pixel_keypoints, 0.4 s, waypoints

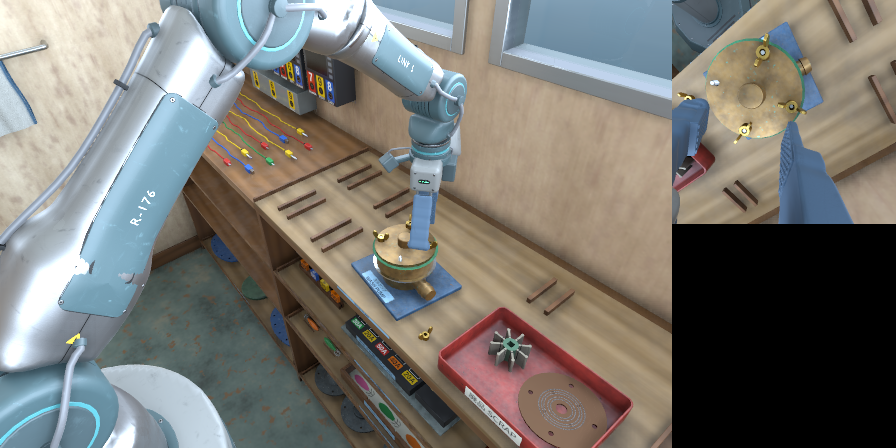R 169 -10 848, 8 77 64, 29 -63 72, 77. Base. Camera 676, -8 -77 -64

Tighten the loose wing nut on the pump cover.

R588417486580527481590471493 B500500500
